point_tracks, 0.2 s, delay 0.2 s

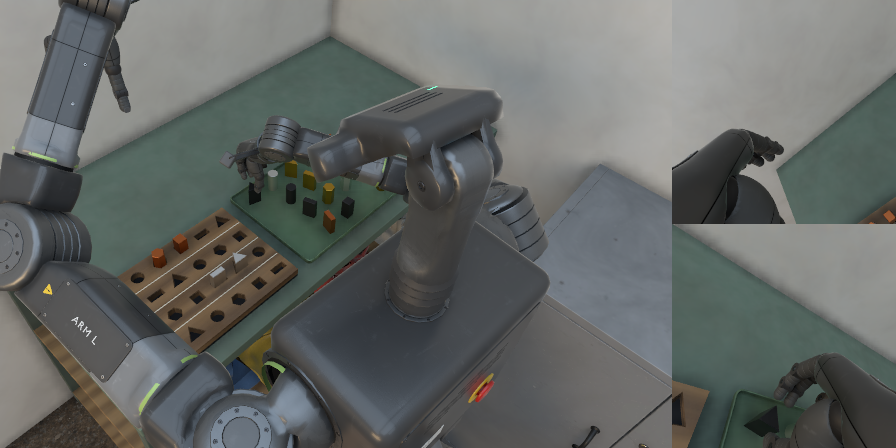R -185 -98 1286, -7 65 76, -52 -67 53, 34, tips 15 22 124, 24 71 125, 7 71 126, -10 40 66, -21 39 59. L -347 -207 863, -7 65 75, 69 58 -44, 96, tips 15 12 123, 21 -106 124, 4 -106 125, -13 -107 122, -28 -104 102. Base. Camera 992, 7 -65 -75
0: (249.3, 138.0, 1.195)
1: (257.1, 187.0, 1.271)
2: (246.4, 171.6, 1.300)
3: (0.015, 0.022, 0.124)
4: (0.024, 0.071, 0.125)
5: (0.007, 0.071, 0.126)
6: (-0.010, 0.040, 0.066)
7: (-0.021, 0.039, 0.059)
10: (81.2, 9.2, 0.772)
11: (123.0, 103.0, 0.837)
12: (83.2, 66.4, 0.888)
13: (0.015, 0.012, 0.123)
14: (0.021, -0.106, 0.124)
15: (0.004, -0.106, 0.125)
16: (-0.013, -0.107, 0.122)
17: (-0.028, -0.104, 0.102)
base: (0.000, 0.000, 0.000)

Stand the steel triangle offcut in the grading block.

0: (249.5, 145.6, 1.210)
1: (254.8, 190.2, 1.293)
2: (248.7, 181.4, 1.309)
3: (0.015, 0.034, 0.124)
4: (0.024, 0.059, 0.125)
5: (0.006, 0.059, 0.125)
6: (-0.010, 0.041, 0.065)
10: (81.3, 9.2, 0.772)
11: (123.1, 102.9, 0.837)
12: (83.3, 66.4, 0.888)
